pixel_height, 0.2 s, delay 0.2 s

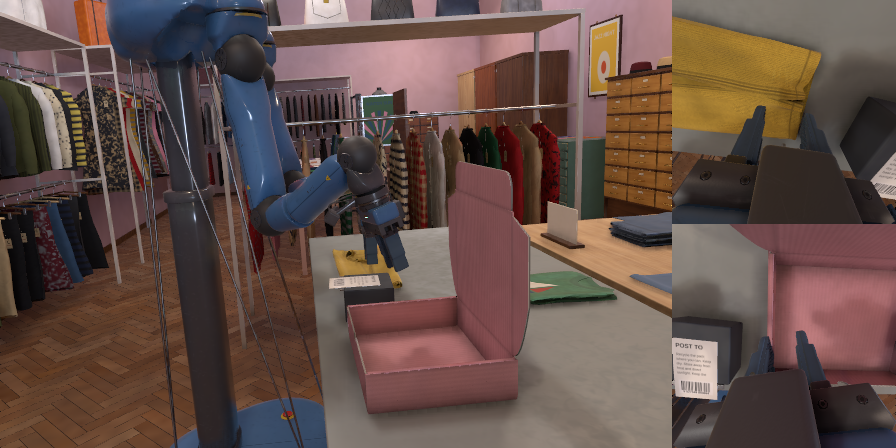R 101 273 978, 29 96 2, 29 -6 -96, 29. L 69 349 1315, 1 100 0, 4 0 -100, 43. Base. Camera 430, -1 19 98, 100 7 0

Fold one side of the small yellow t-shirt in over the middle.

R396262157499497500500 L371257079500498501500 B500500500
